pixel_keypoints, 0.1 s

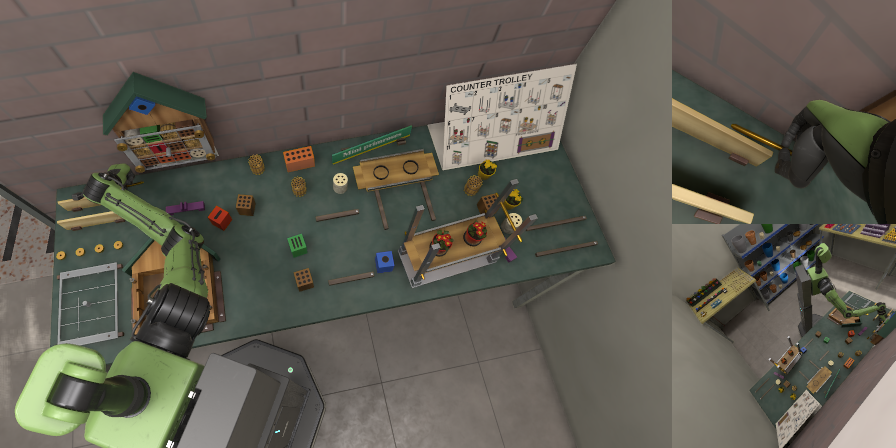R -683 -121 1483, 2 37 93, -12 -92 37, 0, tips 18 37 106, 19 54 108, 6 43 70, -9 34 64. Base. Camera 1381, -1 -38 -92

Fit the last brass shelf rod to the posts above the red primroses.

R272417496290449496290436498t500504498i501495497m500500501r500500500 B500500500
